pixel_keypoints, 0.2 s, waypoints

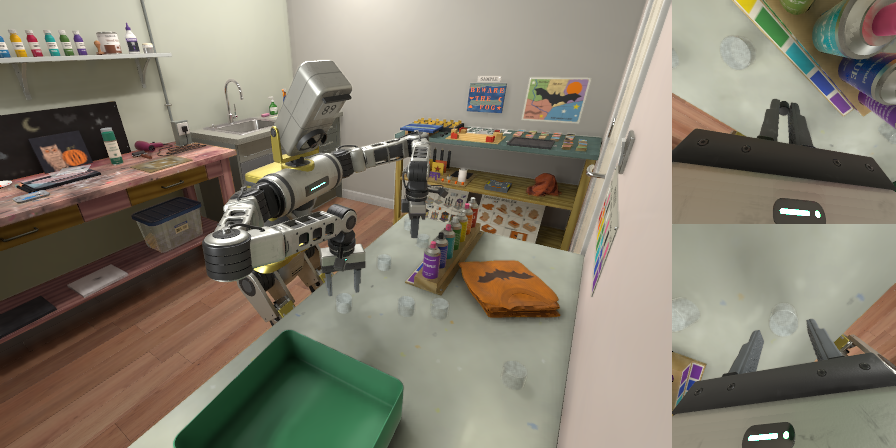R 20 173 912, 4 89 45, -99 10 -12, 62. L 255 28 1114, 4 89 45, -10 45 -89, 14. Base. Camera 632, -4 -89 -45

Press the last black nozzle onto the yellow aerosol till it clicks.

R505538500 L590442492587496498587492487 B500500500
